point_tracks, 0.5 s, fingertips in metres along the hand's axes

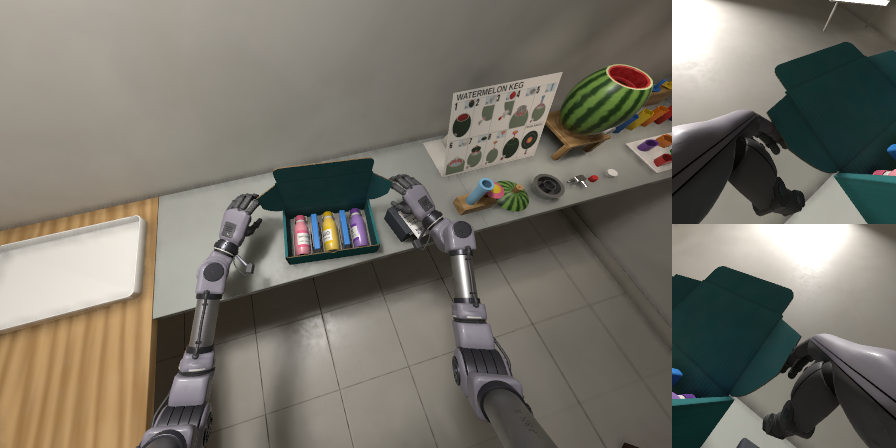R 180 -97 773, -49 -34 80, -34 -78 -53, 59, tips 15 9 125, 24 83 125, 5 84 125, -14 85 122, -36 85 110. L -239 -41 745, 28 -45 85, -18 85 50, 59, tips 15 -9 124, 24 -83 126, 5 -85 125, -14 -84 122, -36 -85 110. Base. Camera 1543, 0 -44 -90
0: (419.6, 202.8, 0.676)
1: (393.3, 202.9, 0.794)
2: (388.1, 182.2, 0.752)
3 thumb: (0.015, 0.009, 0.125)
4 index: (0.024, 0.083, 0.125)
5 middle: (0.005, 0.084, 0.125)
6 ring: (-0.014, 0.085, 0.122)
7 little: (-0.036, 0.085, 0.110)
10: (233.7, 227.7, 0.643)
11: (258.0, 220.7, 0.765)
12: (258.5, 198.4, 0.725)
13 thumb: (0.015, -0.009, 0.124)
14 index: (0.024, -0.083, 0.126)
15 middle: (0.005, -0.085, 0.125)
16 ring: (-0.014, -0.084, 0.122)
17 little: (-0.036, -0.085, 0.110)
base: (0.000, 0.000, 0.000)

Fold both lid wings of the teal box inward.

0: (410.7, 212.1, 0.663)
1: (385.5, 211.0, 0.781)
2: (379.4, 190.0, 0.738)
3 thumb: (0.015, 0.010, 0.125)
4 index: (0.024, 0.085, 0.126)
5 middle: (0.005, 0.085, 0.125)
10: (245.9, 234.8, 0.634)
11: (268.3, 226.8, 0.757)
12: (269.6, 204.2, 0.716)
13 thumb: (0.015, -0.010, 0.124)
14 index: (0.024, -0.086, 0.125)
